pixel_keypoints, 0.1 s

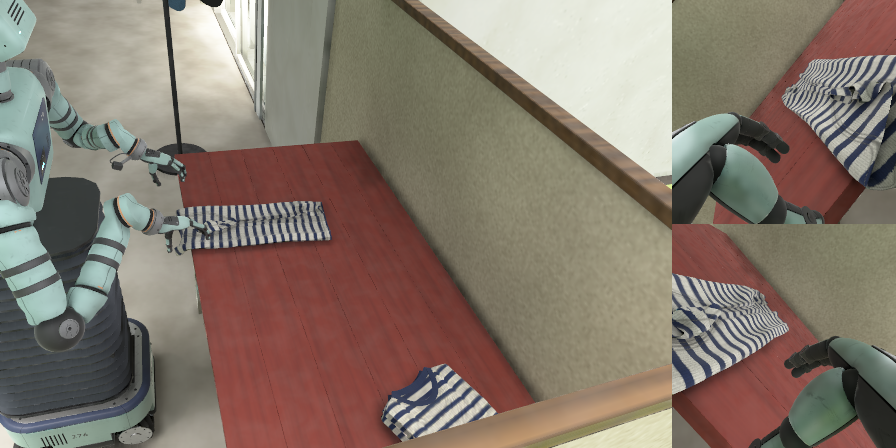R -388 47 1325, 13 68 72, 90 -38 20, 81, tips 13 -11 103, 17 89 104, 4 90 105. L -497 -130 1514, 15 73 67, -98 21 -1, 59, tips 12 -4 104, 18 -75 105, 3 -76 105. Base. Camera 1818, 11 -76 -64

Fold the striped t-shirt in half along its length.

R336478500334537500370514500t500501500i500499500m500500500 L319384500321439500349430500t500500500i500499500m500500500 B483500500
